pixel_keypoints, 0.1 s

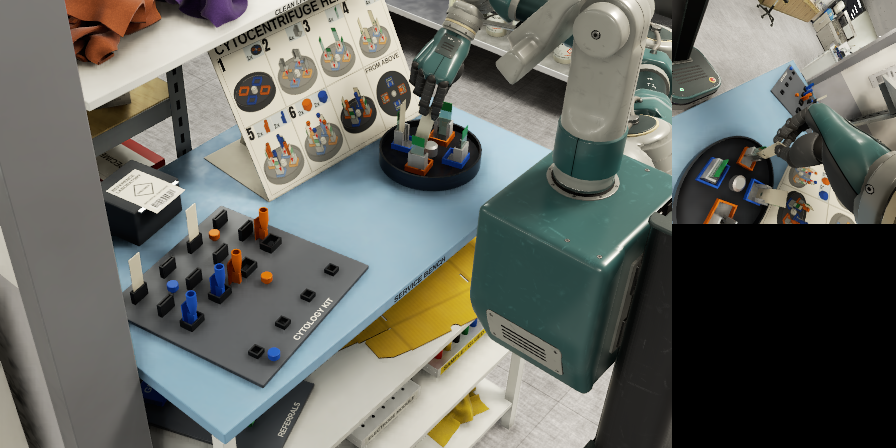R 170 -203 1735, -21 73 65, -46 51 -72, 0, tips 15 40 124, 24 53 125, 6 53 125, -10 43 58, -22 41 52. Base. Camera 1113, 0 -77 -64

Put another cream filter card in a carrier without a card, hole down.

R613248499596329500591337500t501507498i498497498m500497499r500499500l501499501 B500500500
